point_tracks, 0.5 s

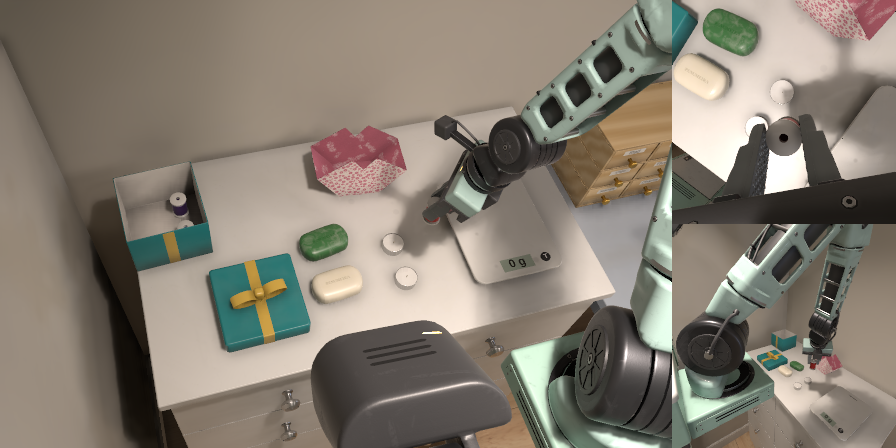R 157 -30 1048, -40 34 85, 44 -74 51, 27. Camera 1016, 7 -54 -84
0: (479.5, 173.1, 0.946)
1: (429.3, 214.8, 1.036)
2: (440.1, 193.2, 1.059)

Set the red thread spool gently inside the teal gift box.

0: (396.8, 148.1, 0.922)
1: (353.7, 193.8, 1.011)
2: (362.9, 174.2, 1.033)
